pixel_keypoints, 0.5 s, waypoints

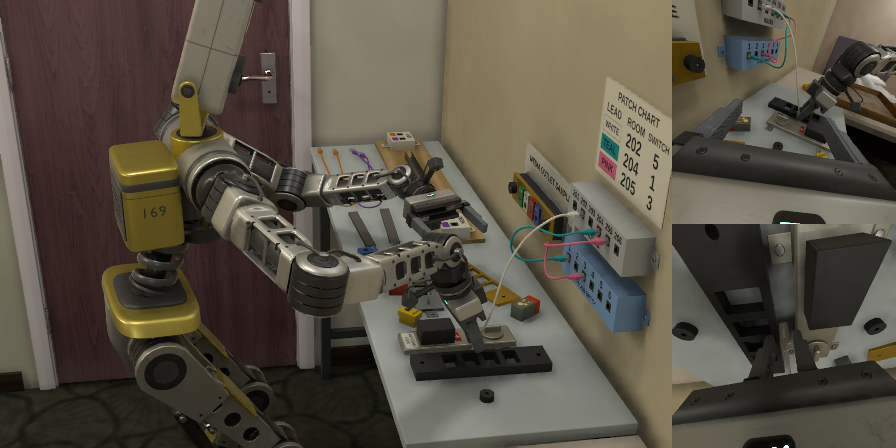R 257 215 1676, 36 81 46, -25 -39 89, 25. L 242 15 1814, 44 51 -74, -89 19 -40, 110. Base. Camera 939, 0 -91 -42

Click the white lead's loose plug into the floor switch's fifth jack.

R618597500639676507635668494 B500500500
